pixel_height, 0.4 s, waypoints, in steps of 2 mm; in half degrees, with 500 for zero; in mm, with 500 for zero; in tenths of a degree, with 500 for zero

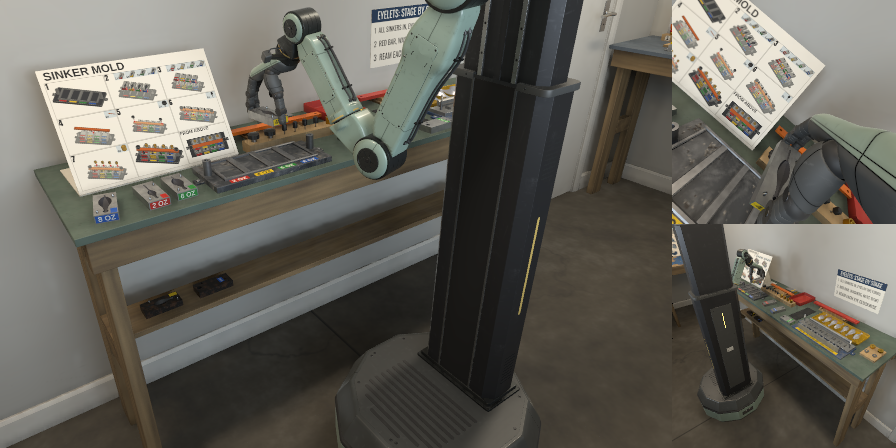R -180 430 1359, -1 100 1, -69 -1 73, 102, tips 20 -2 150, 31 120 150, 8 119 150, -14 52 67. Base. Camera 1420, 0 49 87, 100 1 0

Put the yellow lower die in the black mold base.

R266111495500499499485t501536500i499482503m500481500r500500500 B530500500
